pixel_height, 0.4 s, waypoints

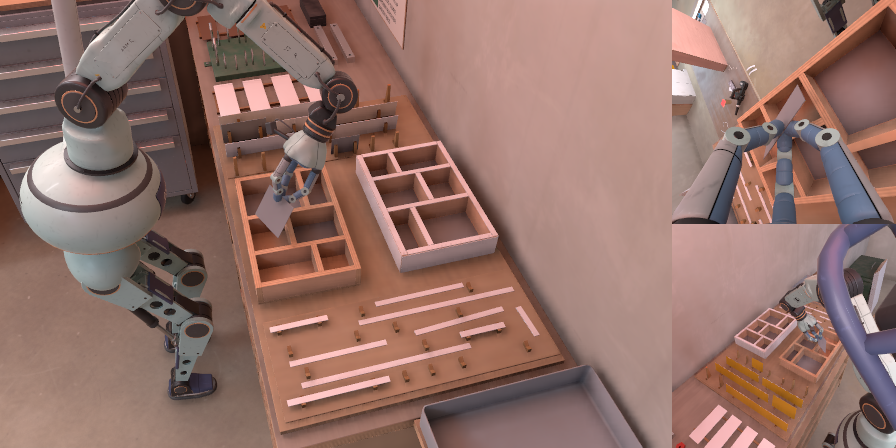R -120 934 987, -48 80 -36, 64 60 48, 0, tips 0 -8 146, 6 4 146, -6 4 146. Base. Camera 1079, 0 72 70, 100 0 0

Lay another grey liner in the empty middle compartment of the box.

R277201136498504502500t500509495i489492493m510493494 B500500500
